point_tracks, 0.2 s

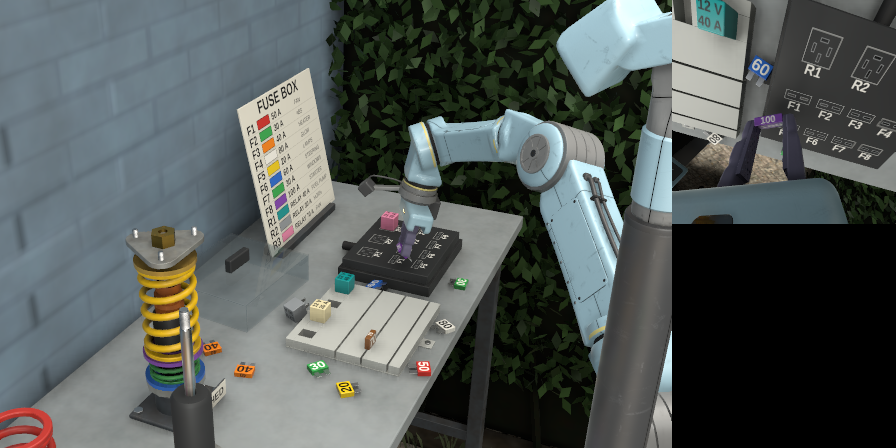R 125 33 1591, -22 90 38, -7 -41 91, 27. Base. Camera 819, 1 -90 -44
0: (419.9, 181.1, 1.545)
1: (404.7, 246.4, 1.569)
2: (400.9, 235.4, 1.612)
base: (0.000, 0.000, 0.000)

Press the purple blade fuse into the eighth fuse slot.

0: (450.0, 178.0, 1.576)
1: (416.7, 232.4, 1.612)
2: (416.4, 228.1, 1.630)
